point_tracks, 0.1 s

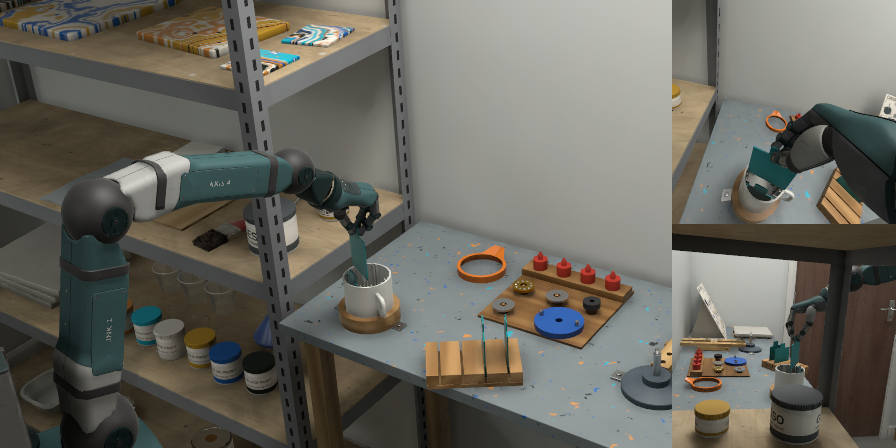R 36 6 1892, 4 67 74, 92 -32 23, 0, tips 16 40 124, 24 53 125, 7 53 125. Base. Camera 1074, -10 -88 -46
0: (352.7, 179.8, 1.803)
1: (349.7, 228.1, 1.890)
2: (359.9, 224.6, 1.894)
3: (0.016, 0.040, 0.124)
4: (0.024, 0.053, 0.125)
5: (0.007, 0.053, 0.125)
base: (0.000, 0.000, 0.000)

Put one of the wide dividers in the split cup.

0: (352.8, 179.7, 1.805)
1: (349.7, 228.3, 1.892)
2: (359.9, 224.8, 1.896)
3: (0.016, 0.053, 0.119)
4: (0.023, 0.049, 0.123)
5: (0.006, 0.046, 0.122)
